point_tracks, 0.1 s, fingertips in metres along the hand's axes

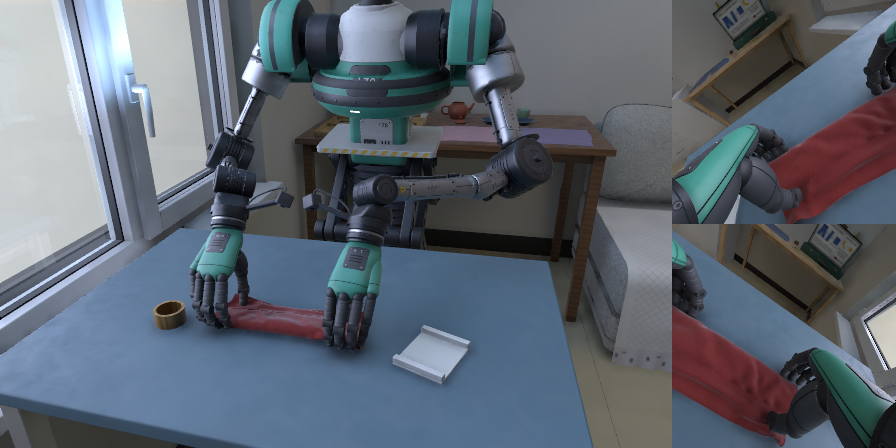R -175 146 851, 11 92 37, -30 38 -87, 55, tips 15 14 124, 21 82 125, 4 84 125, -13 84 122, -27 84 110. L 9 164 795, -5 91 41, 29 -38 88, 55, tips 15 -13 125, 21 -82 126, 4 -83 125, -13 -84 122, -27 -86 109. Base. Camera 478, -3 -92 -39
0: (219.7, 244.8, 0.807)
1: (243.1, 297.0, 0.884)
2: (222.4, 320.4, 0.819)
3 thumb: (0.015, 0.014, 0.124)
4 index: (0.021, 0.082, 0.125)
5 middle: (0.004, 0.084, 0.125)
6 ring: (-0.013, 0.084, 0.122)
7 little: (-0.027, 0.084, 0.110)
10: (344.7, 259.2, 0.745)
11: (346.8, 312.6, 0.828)
12: (333.6, 338.9, 0.762)
13 thumb: (0.015, -0.013, 0.125)
14 index: (0.021, -0.082, 0.126)
15 middle: (0.004, -0.083, 0.125)
16 ring: (-0.013, -0.084, 0.122)
17 little: (-0.027, -0.086, 0.109)
base: (0.000, 0.000, 0.000)

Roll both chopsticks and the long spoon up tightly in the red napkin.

0: (220.3, 245.5, 0.807)
1: (244.0, 297.3, 0.885)
2: (222.6, 321.5, 0.818)
3 thumb: (0.015, 0.011, 0.124)
4 index: (0.021, 0.083, 0.125)
6 ring: (-0.013, 0.083, 0.122)
7 little: (-0.028, 0.085, 0.109)
10: (344.4, 260.0, 0.746)
11: (346.7, 313.0, 0.829)
12: (333.2, 340.0, 0.762)
13 thumb: (0.015, -0.010, 0.125)
14 index: (0.021, -0.083, 0.125)
